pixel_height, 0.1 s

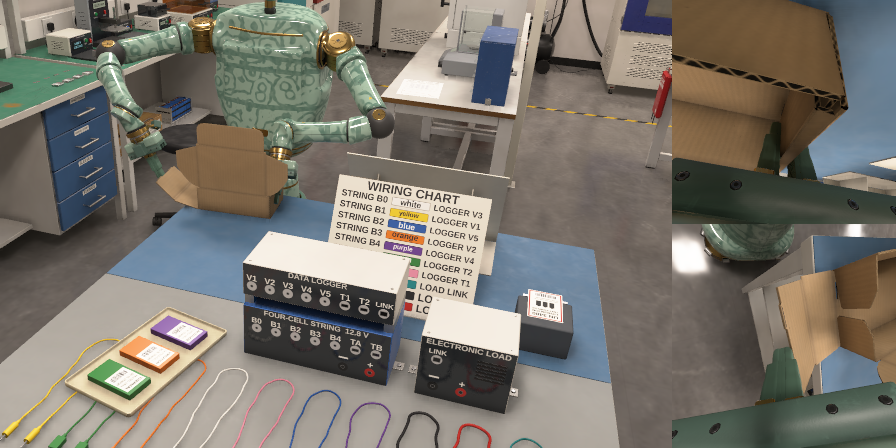R -498 823 1850, 42 90 -7, 89 -43 -17, 0. L -143 849 1760, -11 81 -57, 98 0 -19, 9. Base. Camera 893, 2 46 89, 100 -5 0

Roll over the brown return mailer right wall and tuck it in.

R163168088497500482501 L272198044500500500491 B500500500
